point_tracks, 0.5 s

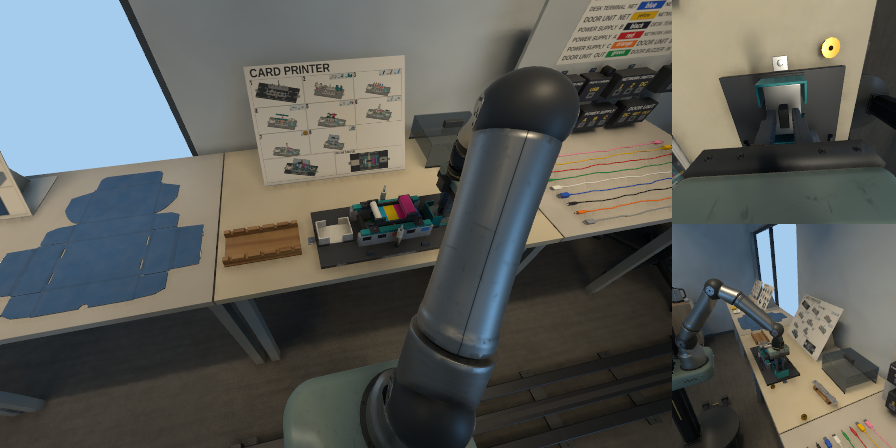R 318 -52 831, 0 64 77, 19 76 -62, 22. Base. Head -11 50. Camera 671, 0 -64 -77
0: (457.8, 173.4, 0.738)
1: (440.9, 200.0, 0.844)
2: (447.2, 210.5, 0.817)
base: (0.000, 0.000, 0.000)
head: (-0.200, 0.880)

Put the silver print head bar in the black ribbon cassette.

0: (466.5, 152.9, 0.688)
1: (447.4, 183.9, 0.793)
2: (454.3, 194.5, 0.767)
